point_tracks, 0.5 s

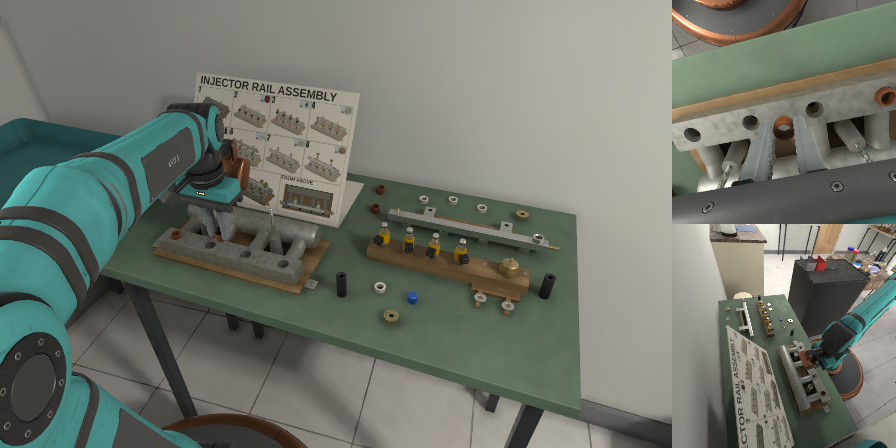R -232 14 917, 4 78 62, -93 -20 30, 21. Camera 671, -3 -78 -62
0: (205.8, 179.1, 0.842)
1: (227.2, 232.2, 0.910)
2: (209.7, 228.0, 0.923)

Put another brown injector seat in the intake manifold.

0: (193.3, 183.7, 0.871)
1: (210.1, 233.6, 0.943)
2: (201.8, 231.5, 0.949)
